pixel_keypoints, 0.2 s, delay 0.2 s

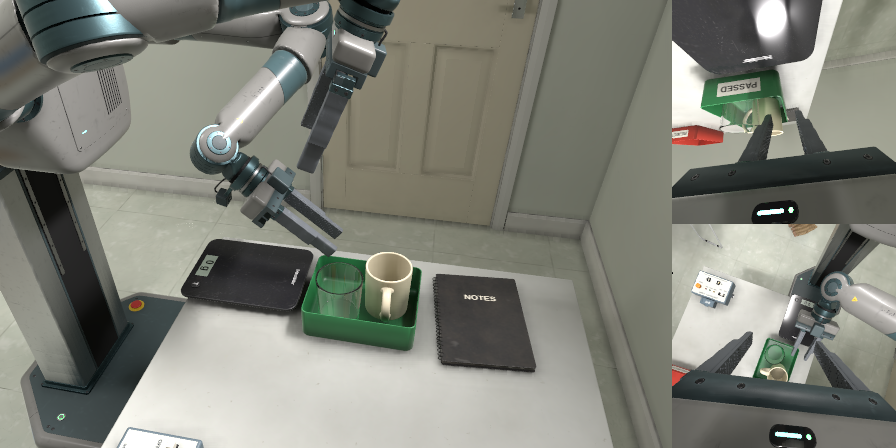R -37 -119 756, -38 74 55, -1 -60 80, 115. L -9 28 966, 77 59 24, 20 -58 79, 42. Camera 700, 0 -80 -60

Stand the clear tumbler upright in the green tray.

R506259500471409500474342500 L412410464473452477462493456
